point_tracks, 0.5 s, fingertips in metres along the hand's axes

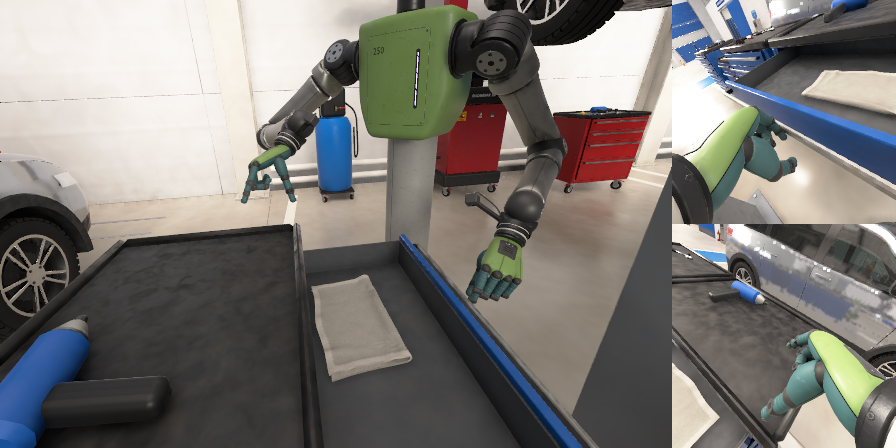R -159 -61 723, 8 100 -1, -86 6 -51, 72, tips 15 -13 123, 15 106 124, 7 44 74, -10 41 66, -21 39 60. L 282 150 637, -35 86 37, 39 -23 89, 18, tips 15 -23 124, 15 -70 125, 7 -43 74, -10 -40 66, -22 -39 59. Camera 1163, -4 -92 -40
0: (264.4, 147.1, 0.725)
1: (286.4, 196.9, 0.747)
2: (248.6, 197.5, 0.700)
3 thumb: (0.015, -0.013, 0.123)
4 index: (0.015, 0.106, 0.124)
5 middle: (0.007, 0.044, 0.074)
6 ring: (-0.010, 0.041, 0.066)
7 little: (-0.021, 0.039, 0.060)
10: (501.3, 247.1, 0.592)
11: (469.6, 290.8, 0.654)
12: (469.8, 298.8, 0.620)
13 thumb: (0.015, -0.023, 0.124)
14 index: (0.015, -0.070, 0.125)
15 middle: (0.007, -0.043, 0.074)
16 ring: (-0.010, -0.040, 0.066)
17 little: (-0.022, -0.039, 0.059)

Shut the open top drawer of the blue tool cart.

0: (264.3, 147.2, 0.725)
1: (286.4, 197.0, 0.747)
2: (248.4, 197.6, 0.700)
4 index: (0.015, 0.107, 0.124)
10: (448.1, 252.7, 0.579)
11: (421.1, 296.5, 0.642)
12: (418.4, 305.3, 0.607)
14 index: (0.015, -0.071, 0.125)
15 middle: (0.006, -0.044, 0.074)
